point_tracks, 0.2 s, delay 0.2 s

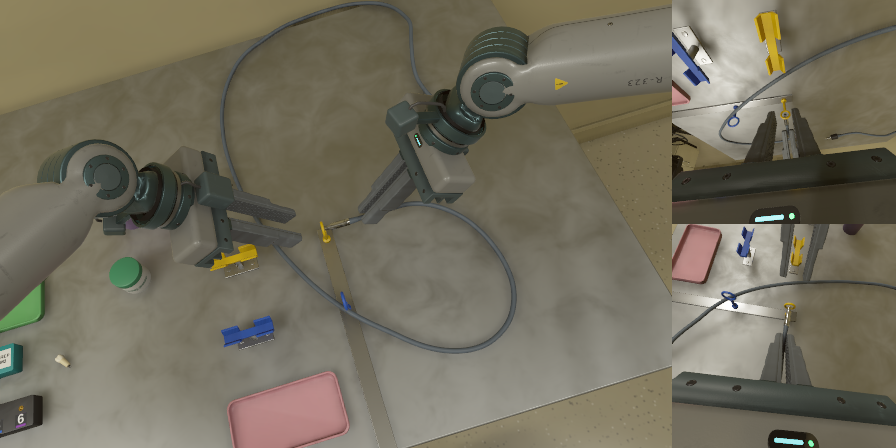R 49 -18 671, -43 51 74, -28 -86 43, 6. L -66 4 647, 65 17 74, -26 -86 43, 26. Camera 1521, -12 -41 -90
0: (418.1, 157.4, 0.582)
1: (373.0, 218.4, 0.665)
2: (367.1, 202.4, 0.677)
10: (210.7, 208.8, 0.558)
11: (282.0, 211.5, 0.657)
12: (289.5, 241.4, 0.637)

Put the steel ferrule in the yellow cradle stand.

0: (395.5, 163.9, 0.582)
1: (352.4, 222.1, 0.667)
2: (348.2, 209.9, 0.675)
10: (229.3, 210.4, 0.571)
11: (296.4, 212.8, 0.670)
12: (304.3, 242.0, 0.650)
